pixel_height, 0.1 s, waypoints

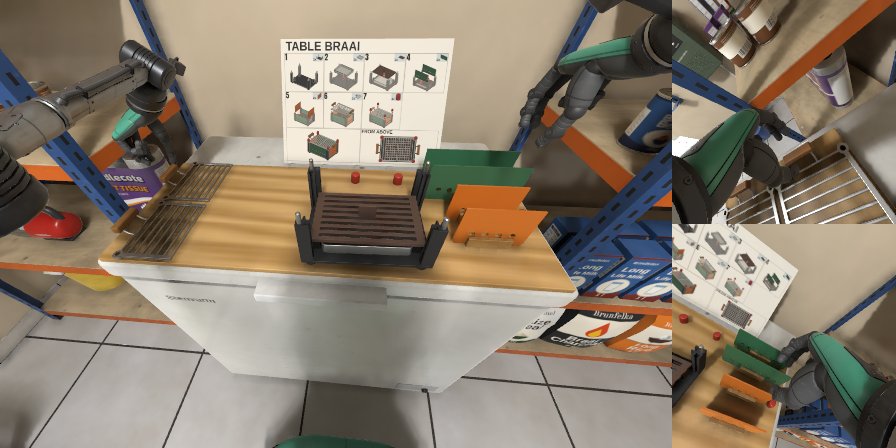R 307 184 375, -9 99 11, 12 -10 99, 36, tips 15 21 124, 24 72 125, 6 73 125, -10 41 66, -21 39 60. L -427 322 534, 4 100 -1, 99 -4 -9, 48, tips 15 -15 124, 24 -78 125, 7 -78 125, -10 -40 66, -21 -39 59. Base. Head 5 36. Camera 398, -1 72 69, 100 2 0

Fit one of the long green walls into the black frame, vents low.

R523117225504499490501t500500500i499500500m500500500r500500500l500500499 L159157077499500500499t500500500i500500500m500500500r500500500l500500500 B500500500 E501501
